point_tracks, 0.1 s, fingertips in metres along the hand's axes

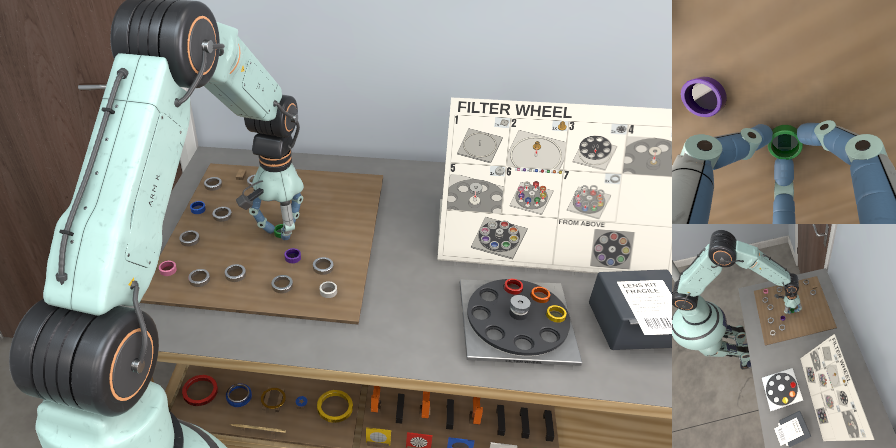R -107 6 1273, 2 78 62, -38 -57 73, 26, tips 0 -20 147, 19 11 146, -18 11 146. Base. Camera 829, -2 -78 -63
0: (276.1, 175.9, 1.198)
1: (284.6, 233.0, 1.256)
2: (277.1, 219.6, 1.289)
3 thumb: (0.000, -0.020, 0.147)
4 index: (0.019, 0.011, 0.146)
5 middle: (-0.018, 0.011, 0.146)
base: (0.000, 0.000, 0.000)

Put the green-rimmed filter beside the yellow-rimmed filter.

0: (276.1, 175.4, 1.197)
1: (283.4, 230.5, 1.261)
2: (278.2, 221.3, 1.283)
3 thumb: (0.000, -0.013, 0.144)
4 index: (0.008, 0.004, 0.141)
5 middle: (-0.007, 0.004, 0.141)
